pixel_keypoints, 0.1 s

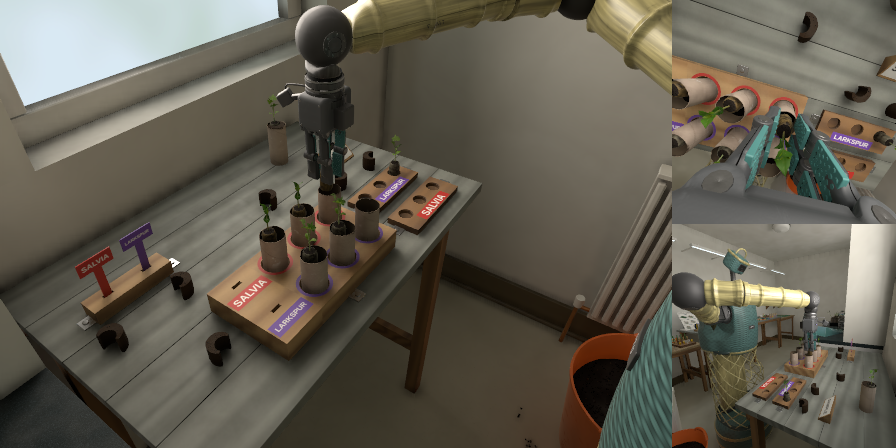R -18 -102 848, 0 78 62, 58 -51 63, 22. Camera 1451, 0 -78 -62

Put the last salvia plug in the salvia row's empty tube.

R488332509483428511495416506
